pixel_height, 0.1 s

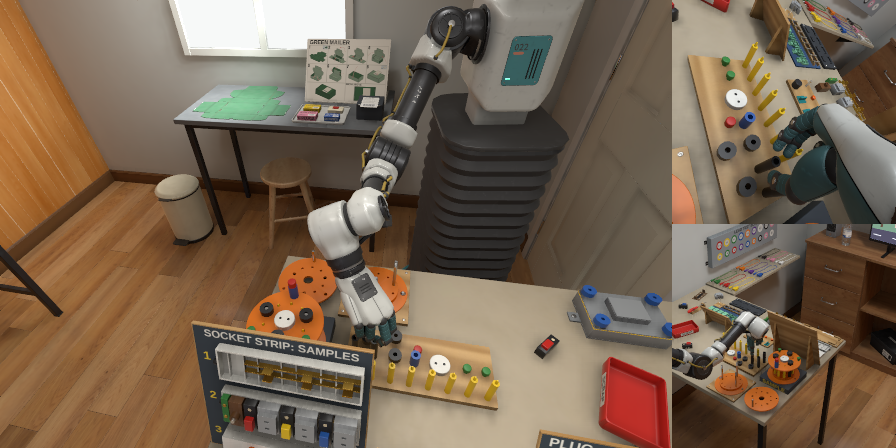R 53 584 370, 3 100 2, 54 0 -84, 22, tips 15 28 124, 24 65 126, 6 65 125, -10 40 66, -21 39 60. Base. Camera 685, -2 65 76, 100 4 0

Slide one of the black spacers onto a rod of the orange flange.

R374333092498500502501t500499500i500500500m500500500r500500500l500500500 B500500500
